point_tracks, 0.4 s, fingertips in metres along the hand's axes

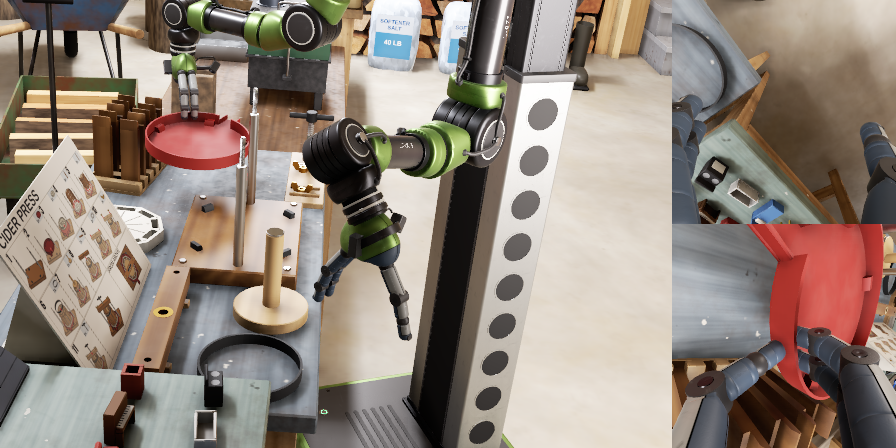R -341 -253 2121, 13 97 -22, 28 -24 -93, 1, tips 0 -7 143, 12 10 148, -12 11 148. L 39 123 1323, -8 89 45, 77 34 -54, 126, tips 0 75 145, 12 -74 147, -12 -74 147. Base. Camera 905, 8 -89 -44
0: (182.5, 64.9, 2.146)
1: (186.8, 114.9, 2.130)
2: (188.0, 111.7, 2.111)
3 thumb: (0.000, -0.007, 0.143)
4 index: (0.012, 0.010, 0.148)
5 middle: (-0.012, 0.011, 0.148)
10: (370.1, 234.6, 1.270)
11: (403.1, 328.7, 1.284)
12: (323.5, 289.1, 1.363)
13 thumb: (0.000, 0.075, 0.145)
14 index: (0.012, -0.074, 0.147)
15 middle: (-0.012, -0.074, 0.147)
base: (0.000, 0.000, 0.000)

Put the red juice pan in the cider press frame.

0: (194.2, 70.4, 2.043)
1: (187.4, 122.1, 2.020)
2: (186.0, 118.6, 2.001)
3 thumb: (0.000, 0.007, 0.138)
4 index: (0.012, -0.016, 0.132)
5 middle: (-0.012, -0.018, 0.129)
10: (370.4, 234.7, 1.269)
11: (403.3, 328.7, 1.284)
12: (323.6, 289.1, 1.363)
